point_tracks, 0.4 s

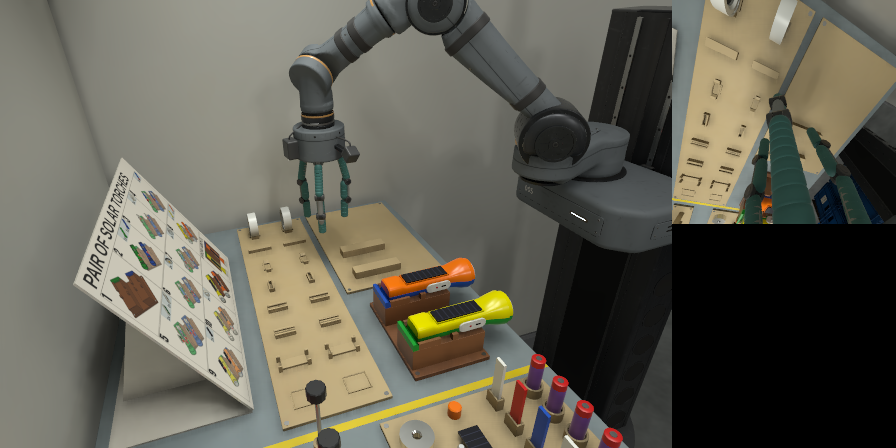R -24 -17 939, 5 88 48, 8 -48 87, 78. Base. Camera 1324, -6 -88 -48
0: (320.0, 162.3, 0.882)
1: (321.2, 226.4, 0.896)
2: (326.0, 205.1, 0.982)
base: (0.000, 0.000, 0.000)

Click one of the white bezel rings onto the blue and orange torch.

0: (295.2, 152.6, 0.960)
1: (294.0, 211.7, 0.975)
2: (304.9, 193.2, 1.059)
